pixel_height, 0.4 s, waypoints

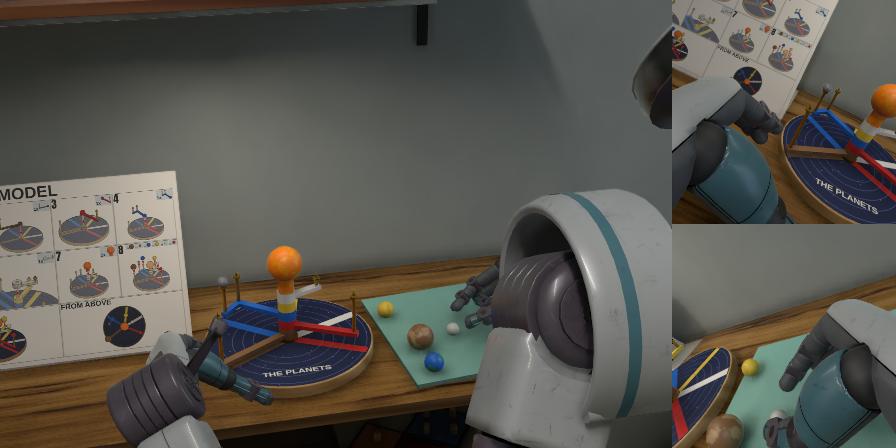R 210 709 1236, -85 47 -24, -27 0 96, 17, tips 21 32 153, 23 85 155, 9 54 93. L -164 654 978, 52 61 60, 72 5 -69, 119, tips 21 14 152, 30 -130 154, 6 -130 155. Base. Camera 757, -1 40 92, 100 2 0

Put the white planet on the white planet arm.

R456324024500500500501t500499500i499500500m500501500 L225372103t500500500i500500500m500500500 B500500500
